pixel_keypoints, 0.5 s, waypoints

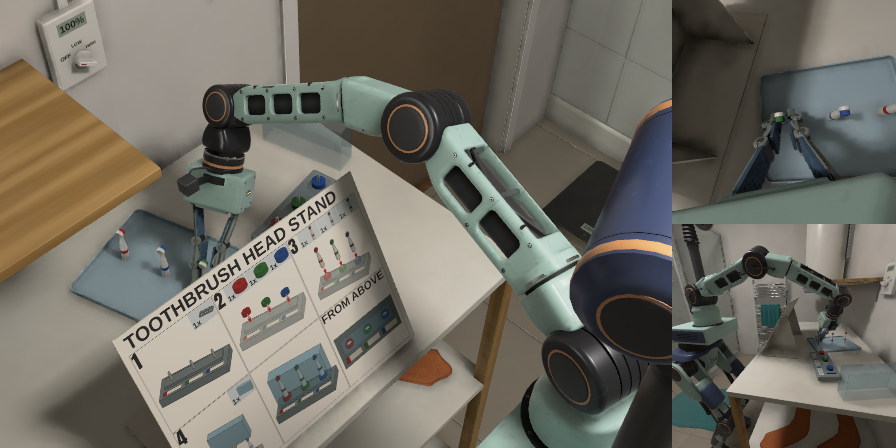R -208 83 1536, -18 93 31, -95 -25 20, 12. Base. Camera 2078, 1 -66 -75

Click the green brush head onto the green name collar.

R398420470383527476374519476 B500500500
